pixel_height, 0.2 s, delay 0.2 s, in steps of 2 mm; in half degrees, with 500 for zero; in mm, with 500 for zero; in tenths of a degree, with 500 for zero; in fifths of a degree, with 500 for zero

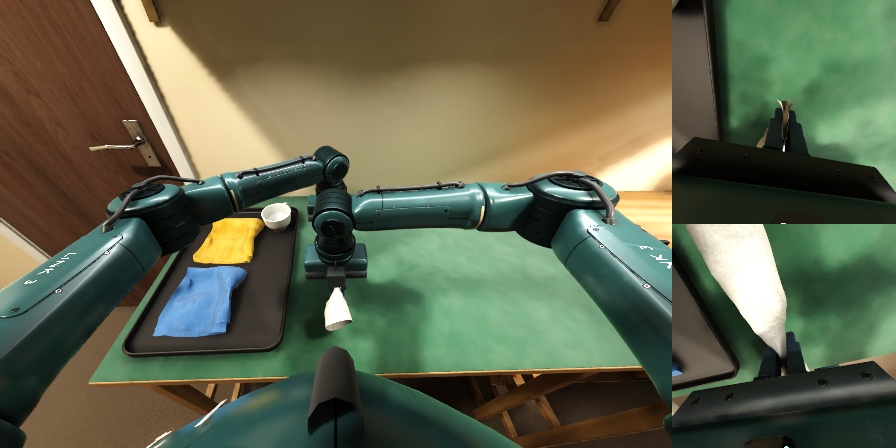R 2 431 270, 3 100 -1, 100 -3 1, 8. L -8 432 431, 2 100 0, 100 -2 -1, 5. Base. Head 0 42. Camera 1309, 0 67 74, 100 0 0

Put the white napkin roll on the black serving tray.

R336289439500501500497 L332236439500500500498 B501558499 E501500
